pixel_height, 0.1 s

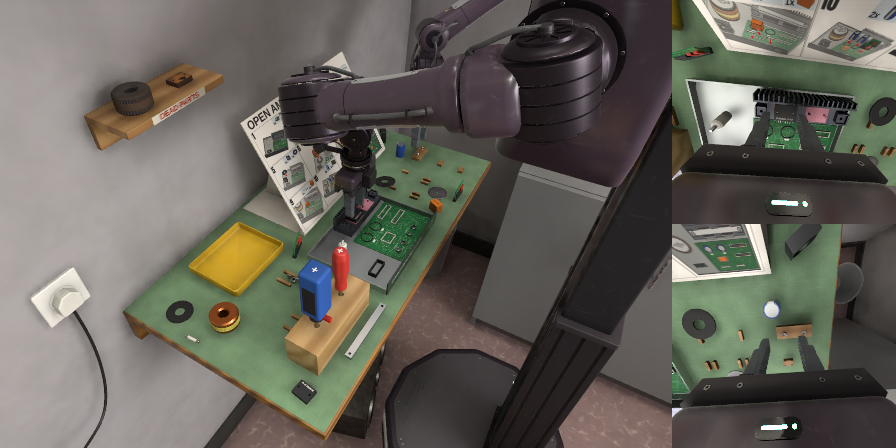R 226 738 1120, 0 100 0, 51 0 86, 41. L 39 740 839, 0 100 0, 50 0 87, 39. Base. Camera 804, 0 69 72, 100 1 0

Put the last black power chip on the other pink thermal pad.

R418137067 L345206090500489500500 B500500500
